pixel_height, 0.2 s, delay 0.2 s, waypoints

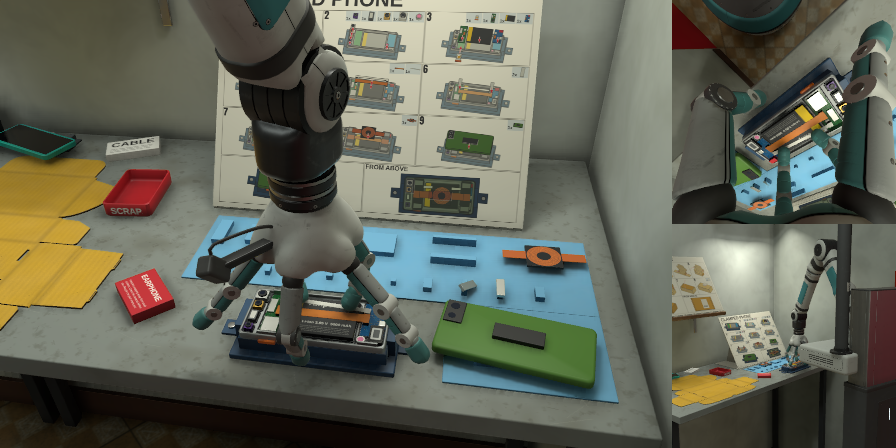R -40 439 465, 0 100 0, 26 0 97, 75, tips 0 -46 146, 107 -35 134, 27 36 146, -27 37 146, -113 -37 129. Base. Camera 485, -2 57 82, 100 4 0

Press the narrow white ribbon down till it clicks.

R314319044500500500503t500500500i504499496m501503501r500502501l500500500 B500500500
